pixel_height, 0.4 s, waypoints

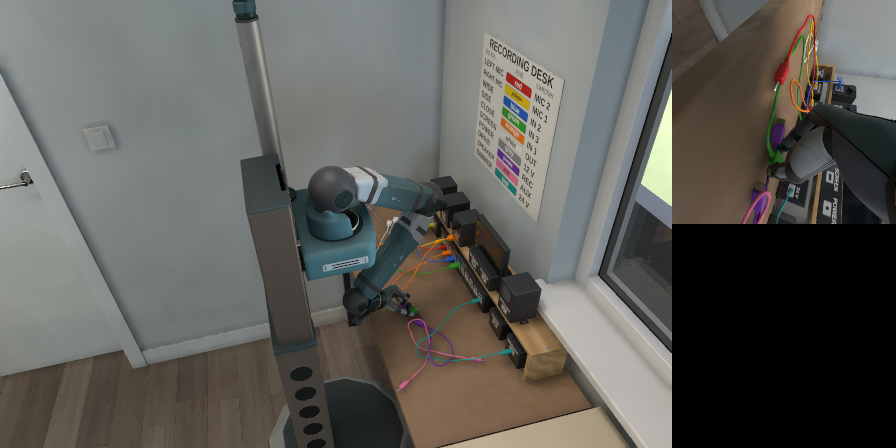R 132 1201 1115, 77 62 -14, 18 -1 98, 10, tips 12 24 125, 16 52 126, 7 45 63. Base. Camera 1219, -5 60 80, 100 9 0

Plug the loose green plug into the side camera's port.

R411307009499498501490t504519497i502489496m500500500 B500500500
